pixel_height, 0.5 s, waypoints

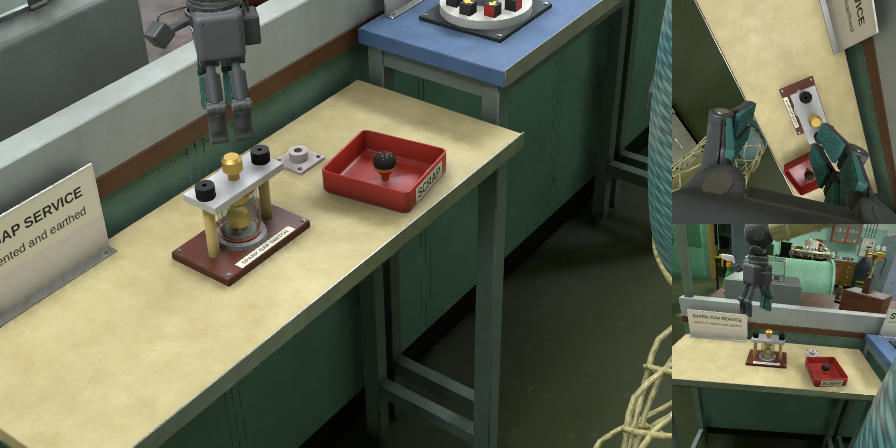R -172 671 1197, -2 100 0, -21 0 98, 80. Base. Camera 918, -3 58 82, 100 6 0

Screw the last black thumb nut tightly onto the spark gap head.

R227114247500494499500 B500500500
